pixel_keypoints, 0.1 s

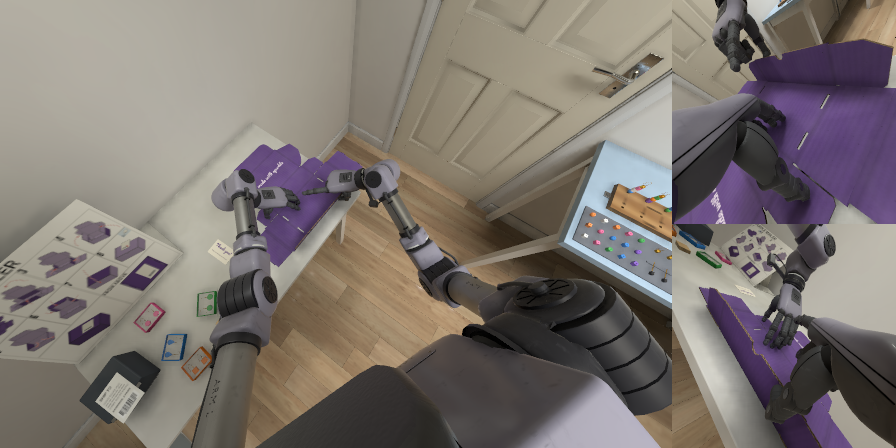R -18 -94 789, -31 28 91, -95 -15 -27, 62, tips 17 15 109, 30 143 97, 5 40 64, -11 38 59, -27 36 54. L -197 -46 824, 1 30 95, -93 36 -10, 96, tips 16 8 123, 26 -106 124, 5 -107 125, -16 -106 121, -39 -101 104. Base. Camera 1583, 0 -32 -95

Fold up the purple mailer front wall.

R505434504503460501484454504t498503499i500500500m500500500r500501501l500500500 L440464517432492510462477516t500499500i500500500m500504503r500500500l500499499 B500500500
